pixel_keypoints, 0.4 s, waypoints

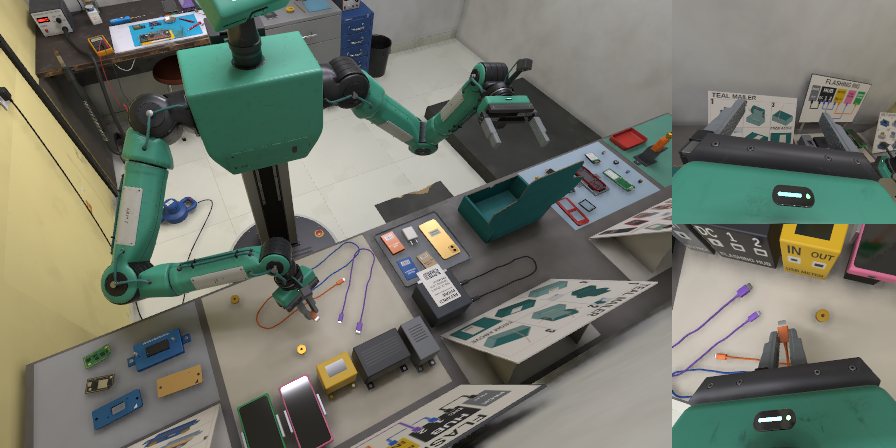R -68 234 948, 35 76 55, -65 62 -45, 15. L 416 -188 804, 14 88 -46, -98 7 -16, 110. Base. Camera 1816, 2 -57 -82

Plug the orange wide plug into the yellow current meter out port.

R461609490477657478470663487 L663318500655376500707374500 B500500500
